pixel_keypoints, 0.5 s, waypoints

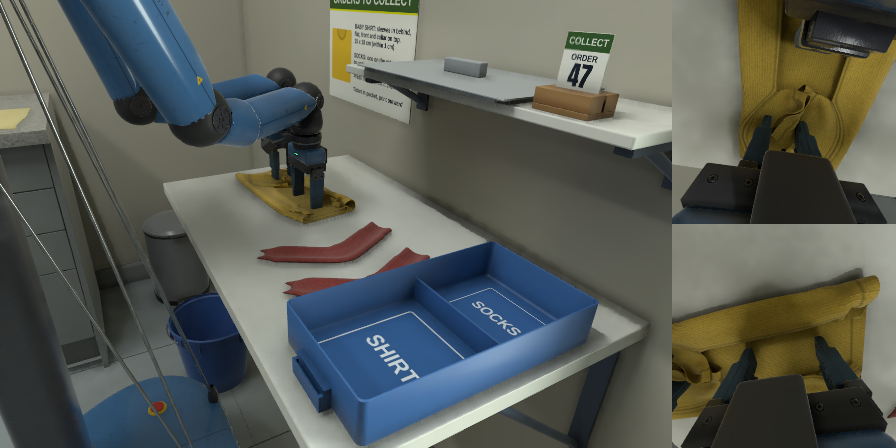R -68 -64 1093, -1 90 44, 51 38 -77, 80. L -136 -133 1205, -2 90 44, -86 21 -46, 33. Base. Camera 1257, 1 -90 -44

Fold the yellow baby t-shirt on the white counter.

R470386501461449500481471500 L442354497438425501451421494 B500500500
